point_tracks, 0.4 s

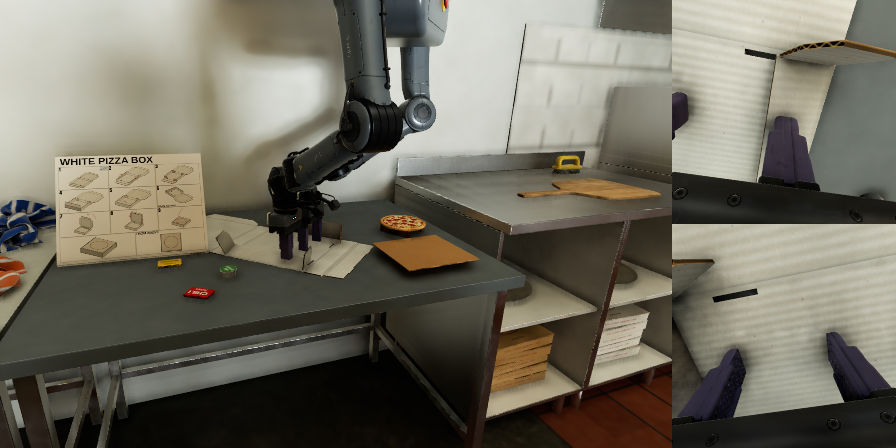R -79 54 1255, -2 95 31, -39 28 -88, 79. L -135 83 1126, -2 95 31, -39 28 -88, 0. Base. Camera 461, 2 -95 -31
0: (309.2, 202.8, 1.218)
1: (316.2, 235.8, 1.299)
2: (301.7, 246.2, 1.212)
10: (284.9, 211.3, 1.089)
11: (283.8, 254.6, 1.118)
12: (287.4, 252.1, 1.135)
base: (0.000, 0.000, 0.000)

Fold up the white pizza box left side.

0: (309.3, 204.6, 1.220)
1: (316.2, 237.4, 1.302)
2: (301.7, 247.8, 1.215)
10: (285.4, 214.7, 1.093)
11: (284.2, 257.8, 1.122)
12: (287.8, 255.2, 1.139)
